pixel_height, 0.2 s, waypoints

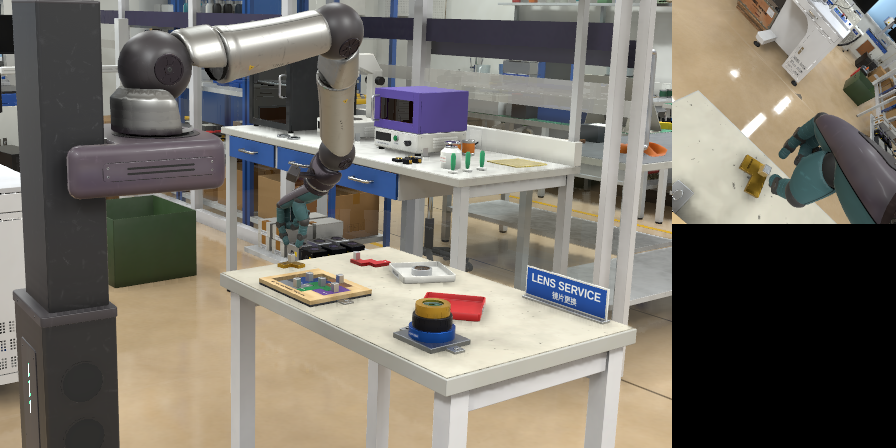R -85 489 2039, 0 100 0, -73 0 68, 12, tips 15 28 124, 15 66 125, 6 43 74, -10 40 66, -21 39 60. Base. Camera 544, 0 22 98, 100 -2 0

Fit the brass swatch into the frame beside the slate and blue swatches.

R291242049500500500499t500499501i499500500m500500500r500500500l500500500 B500500500
